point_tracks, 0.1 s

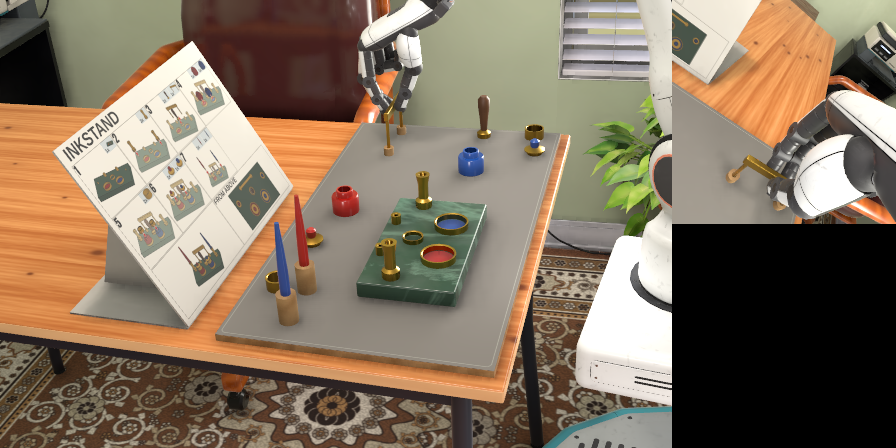R 101 -222 1729, 8 87 49, -95 -9 31, 4, tips 21 53 176, 33 78 178, 9 78 178, -14 57 88, -30 57 79. Camera 1513, -8 -86 -50
0: (387.6, 35.9, 1.669)
1: (397.6, 100.3, 1.725)
2: (384.9, 99.7, 1.732)
3: (0.021, 0.053, 0.176)
4: (0.033, 0.078, 0.178)
5: (0.009, 0.078, 0.178)
6: (-0.014, 0.057, 0.088)
7: (-0.030, 0.057, 0.079)

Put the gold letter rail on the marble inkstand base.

0: (386.3, 20.1, 1.656)
1: (395.4, 85.4, 1.712)
2: (384.6, 85.0, 1.719)
3: (0.022, 0.062, 0.174)
4: (0.033, 0.074, 0.176)
5: (0.009, 0.074, 0.176)
6: (-0.014, 0.058, 0.084)
7: (-0.029, 0.057, 0.076)
